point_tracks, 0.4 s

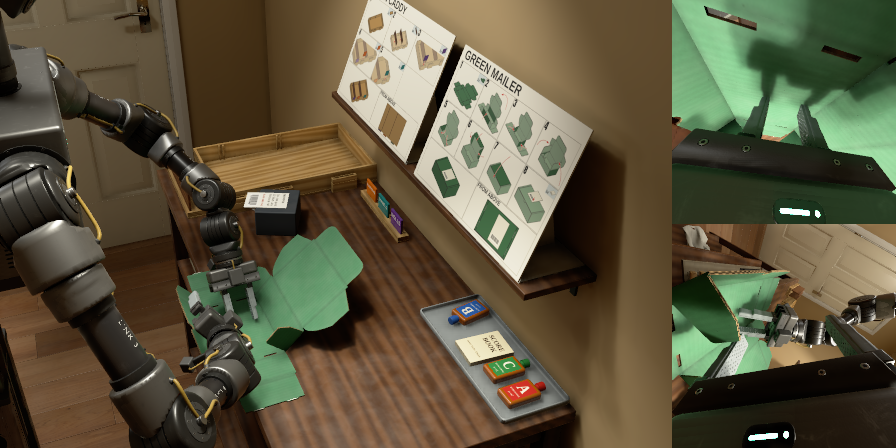R -255 189 1662, -28 -29 92, -66 -63 -40, 110. L -211 213 1807, 25 97 1, 91 -24 35, 40. Base. Camera 1969, 0 -84 -55
0: (222.2, 337.0, 1.552)
1: (236.0, 330.9, 1.687)
2: (191.2, 294.7, 1.636)
10: (229.4, 265.3, 1.806)
11: (255.1, 312.4, 1.817)
12: (230.2, 319.8, 1.797)
base: (0.000, 0.000, 0.000)

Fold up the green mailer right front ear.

0: (232.3, 336.4, 1.545)
1: (250.2, 321.7, 1.680)
2: (194.7, 301.1, 1.629)
10: (228.8, 267.4, 1.808)
11: (254.3, 314.4, 1.820)
12: (229.3, 321.8, 1.799)
